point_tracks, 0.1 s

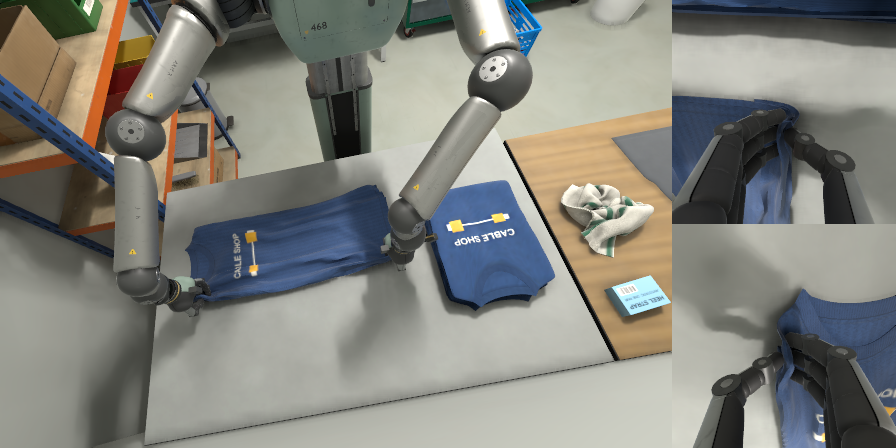R -402 221 910, 9 34 94, -18 -92 35, 4, tips 0 -9 143, 23 10 145, 0 13 147, -23 10 145. L 176 91 904, 7 30 95, 17 94 -31, 3, tips 0 9 143, 23 -7 145, 0 -12 146, -23 -8 145. Base. Camera 1709, -10 -42 -90
0: (175.9, 292.5, 0.797)
1: (199.1, 301.9, 0.905)
2: (198.9, 293.8, 0.914)
3: (0.000, -0.009, 0.143)
4: (0.023, 0.010, 0.145)
5: (0.000, 0.013, 0.147)
6: (-0.023, 0.010, 0.145)
10: (400.3, 244.7, 0.789)
11: (396.0, 257.9, 0.900)
12: (394.2, 250.4, 0.907)
13: (0.000, 0.009, 0.143)
14: (0.023, -0.007, 0.145)
15: (0.000, -0.012, 0.146)
16: (-0.023, -0.008, 0.145)
base: (0.000, 0.000, 0.000)

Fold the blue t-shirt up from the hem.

0: (175.9, 292.6, 0.797)
1: (199.1, 304.5, 0.903)
2: (198.9, 291.4, 0.916)
3: (0.000, -0.022, 0.144)
4: (0.023, 0.022, 0.146)
5: (0.000, 0.022, 0.147)
6: (-0.023, 0.022, 0.146)
10: (400.4, 244.8, 0.789)
11: (396.6, 260.5, 0.898)
12: (393.6, 248.1, 0.909)
13: (0.000, 0.022, 0.145)
14: (0.023, -0.021, 0.147)
15: (0.000, -0.022, 0.146)
16: (-0.023, -0.022, 0.146)
